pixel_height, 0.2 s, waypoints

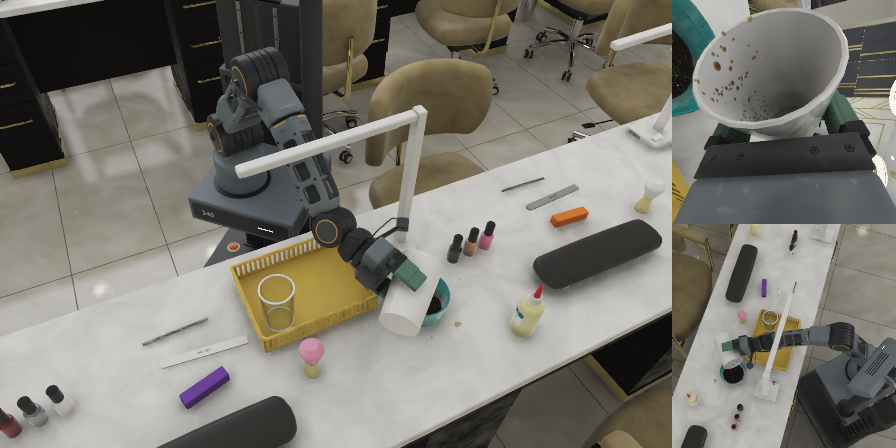R 150 828 597, 75 27 -61, 19 -96 -20, 84. Camera 973, 1 73 68, 100 -2 0

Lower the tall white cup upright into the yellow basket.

R394283151521504491490
